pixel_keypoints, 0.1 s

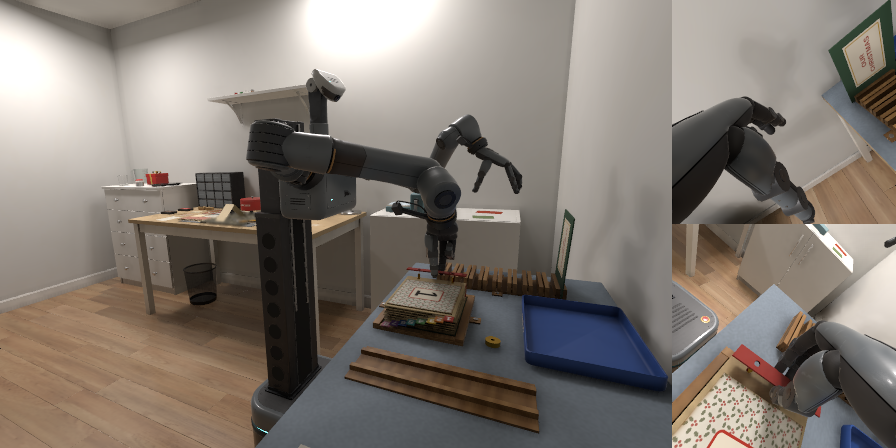R 241 110 835, 0 99 12, 42 -11 90, 15, tips 17 31 123, 25 63 124, 6 63 124, -14 43 56. L 507 -111 1096, 3 98 19, -89 -6 46, 96, tips 17 13 122, 29 -106 123, 6 -107 125, -18 -107 121. Base. Camera 348, -3 -98 -19

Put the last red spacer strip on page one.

R599496500597571505598568490t501511497i499494498m500493497r500501500 L660389500 B500500500
